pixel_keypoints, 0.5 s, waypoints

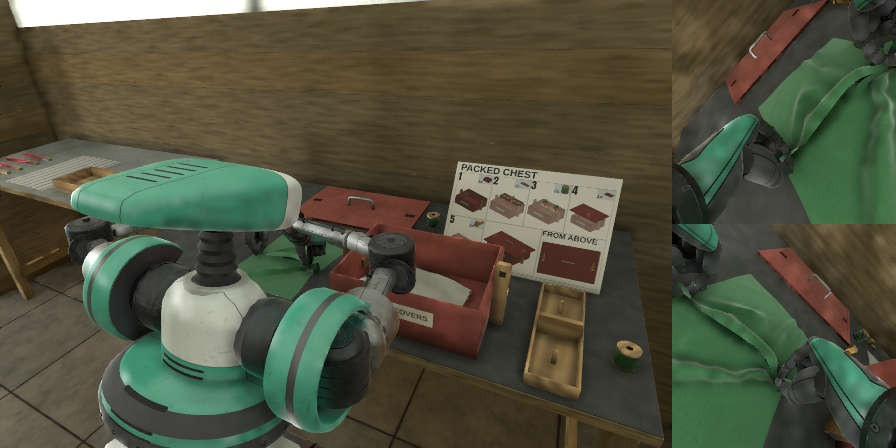R -82 122 1229, 6 89 45, 36 -44 82, 0, tips 16 42 123, 16 59 124, 6 44 65, -10 42 58, -22 41 52. L -253 87 1334, 4 89 45, -67 36 -65, 0, tips 16 -37 121, 17 -56 123, 7 -44 71, -10 -40 63, -21 -39 57. Base. Camera 1499, -6 -88 -47

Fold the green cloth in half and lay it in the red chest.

R468506500t500501500i500498499m500500499r500500500l500500500 L415491493417543493422540493t499501501i499499501m500500495r500499494l500500496 B500500500
